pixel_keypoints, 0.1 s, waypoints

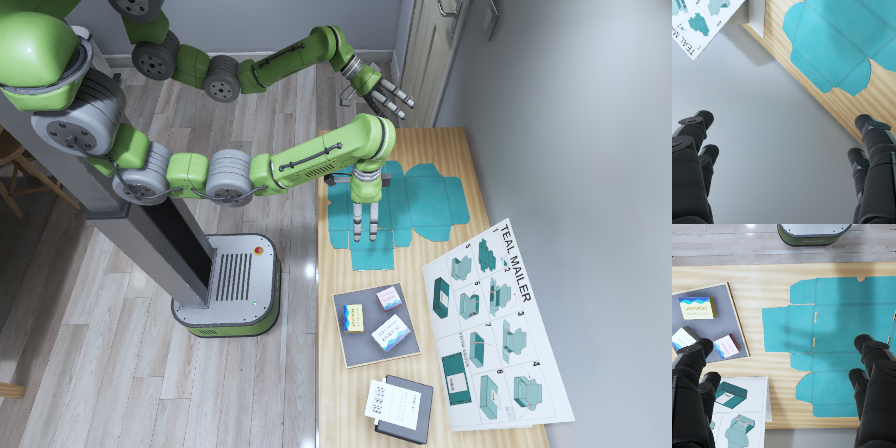R 65 -34 927, 0 51 86, -3 -86 51, 126, tips 18 -74 147, 18 74 147, -18 74 147, -18 -74 147. L 164 -307 1032, 75 59 30, -20 -24 95, 126, tips 18 74 147, 18 -74 147, -18 -74 147, -18 74 147. Base. Camera 1867, -1 -51 -86

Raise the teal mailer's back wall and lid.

R529433500 L526283512541330524560343538i500500500m500500500r500500500 B500500500
